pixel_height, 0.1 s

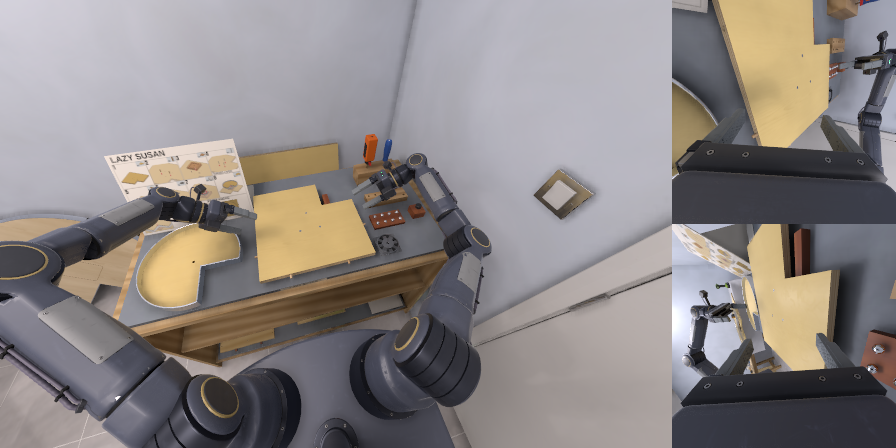R 93 596 581, -84 49 -23, 47 87 13, 91. L -301 584 455, 73 65 20, 67 -74 -5, 110. Base. Head -14 52. Camera 739, 0 79 61, 100 0 0

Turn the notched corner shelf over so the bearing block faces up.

R359203112500500502518 L247222139486486481500 B500500500
